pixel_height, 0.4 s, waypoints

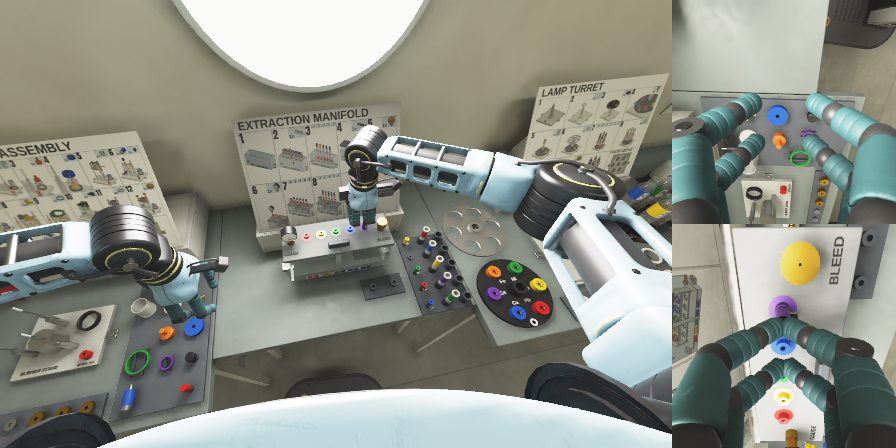R 60 534 391, 1 100 1, 19 0 -98, 0, tips 19 -6 130, 19 5 131, -19 5 131, -19 -5 130. L -265 498 172, 0 100 1, 21 1 -98, 32, tips 19 24 131, 19 -24 131, -19 -24 131, -19 23 131. Base. Head -5 55. Camera 719, 0 82 57, 100 0 0

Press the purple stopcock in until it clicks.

R358218181498501502500t500524483i500463469m500465470r500535470 L201295220500500500499t500499499i500499500m500500500r500500500 B500500500 E499500
